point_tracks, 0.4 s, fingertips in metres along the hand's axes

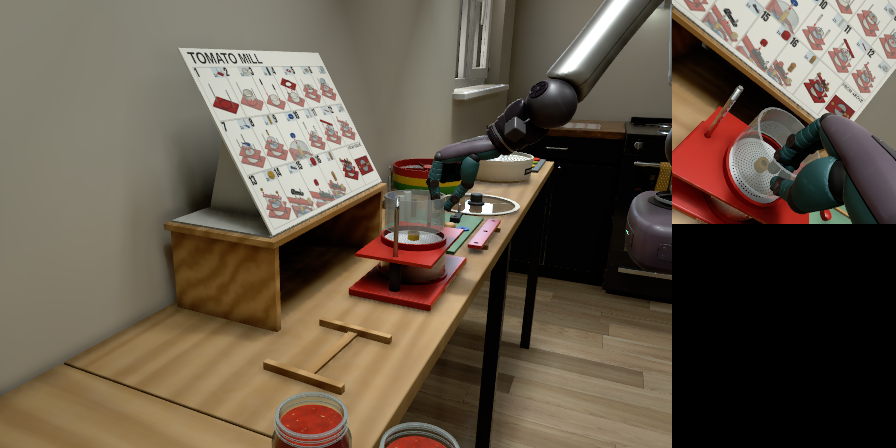R 192 -38 954, -21 90 38, -87 -35 35, 0, tips 15 39 124, 24 53 125, 8 53 126, -10 43 56, -22 42 51. Base. Camera 395, 0 -96 -29
0: (462.9, 136.4, 0.909)
1: (448.3, 203.4, 0.950)
2: (437.7, 199.7, 0.957)
3 thumb: (0.015, 0.039, 0.124)
4 index: (0.024, 0.053, 0.125)
5 middle: (0.008, 0.053, 0.126)
6 ring: (-0.010, 0.043, 0.056)
7 little: (-0.022, 0.042, 0.051)
base: (0.000, 0.000, 0.000)

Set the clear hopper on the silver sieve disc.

0: (462.5, 140.2, 0.909)
1: (447.7, 206.6, 0.953)
2: (437.2, 202.8, 0.960)
3 thumb: (0.016, 0.058, 0.117)
4 index: (0.020, 0.041, 0.120)
5 middle: (0.006, 0.043, 0.121)
6 ring: (-0.011, 0.043, 0.056)
